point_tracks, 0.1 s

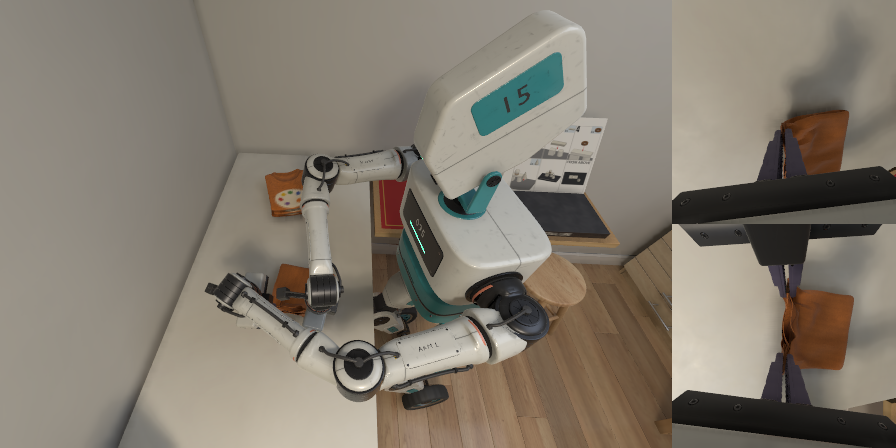R -59 251 859, -12 44 89, 23 -86 46, 6. L -188 243 882, 11 40 91, 7 -92 39, 6. Base. Camera 1675, 1 -64 -77
0: (316.9, 303.9, 0.753)
1: (312.8, 317.6, 0.854)
2: (315.2, 308.3, 0.865)
10: (255.1, 300.7, 0.773)
11: (270.3, 303.0, 0.887)
12: (268.9, 312.4, 0.877)
base: (0.000, 0.000, 0.000)

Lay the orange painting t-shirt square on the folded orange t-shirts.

0: (317.0, 303.9, 0.753)
1: (312.8, 317.7, 0.853)
2: (315.2, 308.1, 0.866)
10: (255.2, 293.8, 0.772)
11: (270.6, 300.2, 0.883)
12: (268.4, 309.3, 0.872)
